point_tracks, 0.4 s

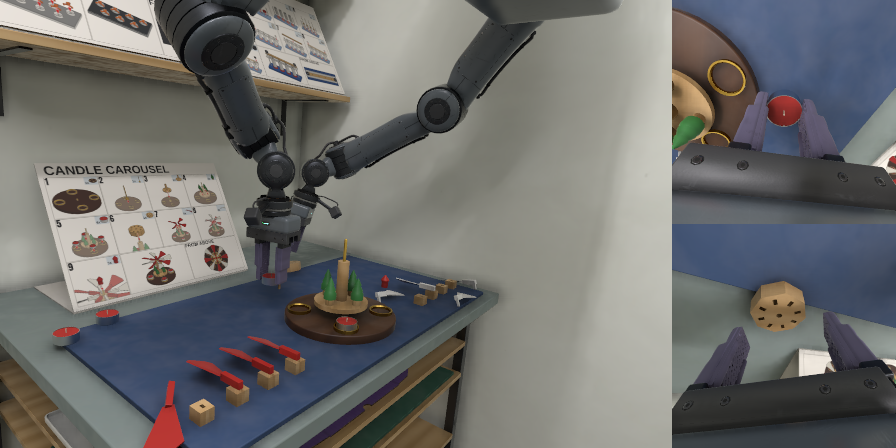R -122 65 1133, -33 94 10, -11 7 -99, 82. L -128 101 864, -7 98 20, -88 -15 45, 35. Base. Camera 1203, 7 -98 -19
0: (302.7, 204.3, 1.121)
1: (292.1, 245.6, 1.183)
2: (283.5, 250.4, 1.082)
10: (273.2, 214.3, 0.841)
11: (259.5, 270.9, 0.877)
12: (282.0, 276.6, 0.852)
base: (0.000, 0.000, 0.000)

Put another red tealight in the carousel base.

0: (302.9, 204.2, 1.121)
1: (292.3, 245.5, 1.183)
2: (283.8, 250.3, 1.083)
10: (324.0, 203.6, 0.876)
11: (315.8, 260.3, 0.903)
12: (324.5, 262.0, 0.895)
